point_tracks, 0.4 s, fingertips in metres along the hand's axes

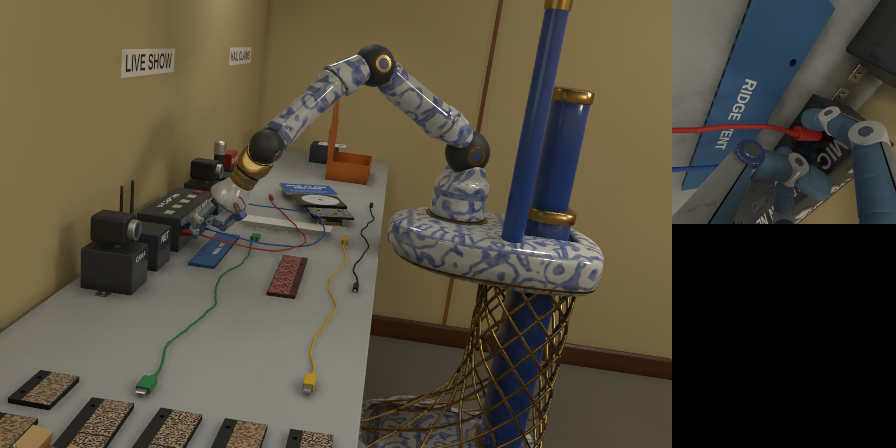R -300 22 1517, -59 76 27, -80 -59 -8, 38, tips 0 28 102, 23 13 147, -23 13 147. Base. Camera 508, 12 -96 -27
0: (232.4, 192.0, 1.484)
1: (214.0, 240.1, 1.519)
2: (193.1, 224.9, 1.515)
3 thumb: (0.000, 0.028, 0.102)
4 index: (0.023, 0.013, 0.147)
5 middle: (-0.023, 0.013, 0.147)
base: (0.000, 0.000, 0.000)

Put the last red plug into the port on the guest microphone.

0: (245.6, 172.4, 1.519)
1: (228.5, 219.6, 1.559)
2: (209.0, 204.2, 1.561)
4 index: (0.023, 0.013, 0.146)
5 middle: (-0.024, 0.014, 0.146)
